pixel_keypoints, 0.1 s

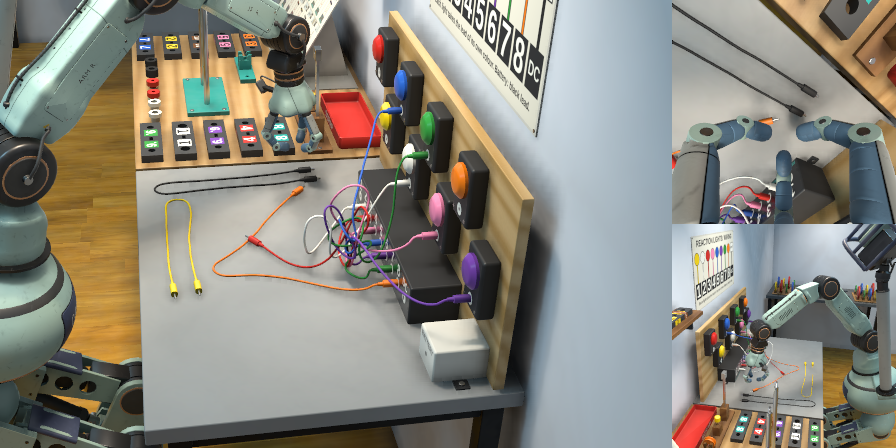R -80 -157 1996, 7 84 54, 96 -21 19, 30, tips 0 -23 133, 20 12 132, -20 11 133. Base. Camera 988, 4 -86 -52

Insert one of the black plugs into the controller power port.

R456307506451389506474381506t500500500i500500500m500500500 B500500500
